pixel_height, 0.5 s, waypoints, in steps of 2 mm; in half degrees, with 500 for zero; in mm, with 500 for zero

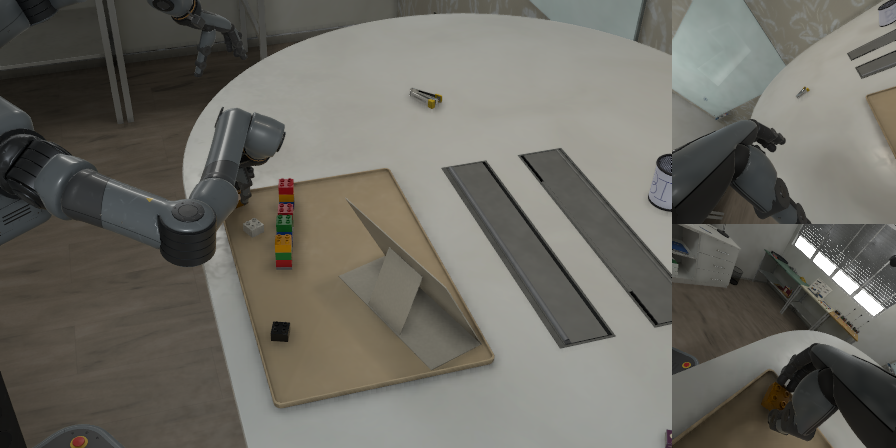R -217 1132 1556, 0 100 0, -56 0 83, 34, tips 17 22 123, 26 73 124, 6 73 124, -13 40 66. L -258 914 1741, 0 100 0, -68 0 -73, 96, tips 17 13 122, 29 -106 123, 6 -107 125, -18 -107 121. Camera 2225, 0 62 79, 100 0 0

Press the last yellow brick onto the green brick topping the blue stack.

R241198542500501501480t500507499i500497500m500496500r500500499 L219061656
